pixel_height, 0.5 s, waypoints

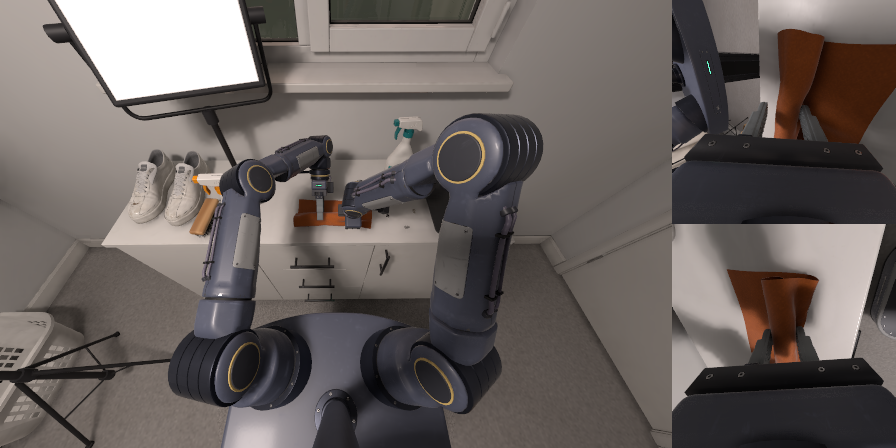R 51 636 456, 0 91 41, 0 41 -91, 33. L -53 630 461, 0 76 -65, 0 65 76, 46. Base. Head 0 56. Camera 664, 0 83 56, 100 0 0

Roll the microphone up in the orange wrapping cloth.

R350215027467501499494 L320215029534500500500 B500500500 E501499
